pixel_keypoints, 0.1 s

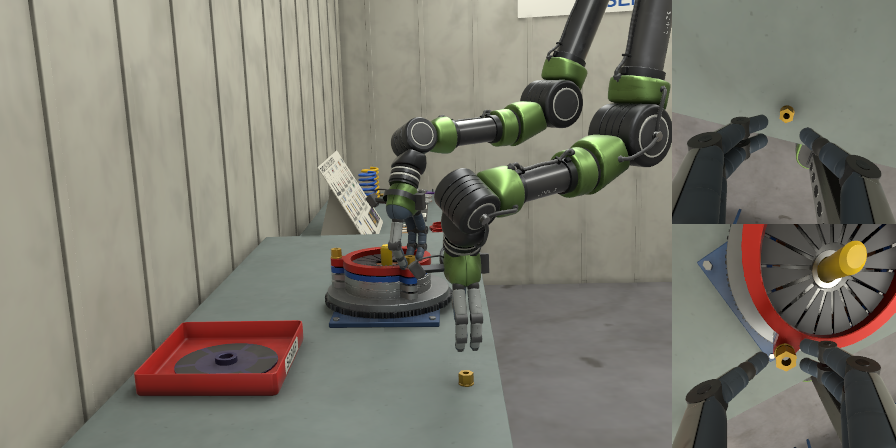R 146 66 1556, 12 95 28, 52 -30 80, 33, tips 0 -26 145, 12 25 146, -12 24 146. L 205 179 1238, 6 99 12, 0 -12 99, 34, tips 0 26 146, 12 -26 146, -12 -25 146. Base. Camera 519, -6 -98 -20

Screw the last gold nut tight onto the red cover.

R566462500568553501575541500t500500501i500499501m500501500 L624555500624659498629672502t500499500i500500500m500499500 B500500500
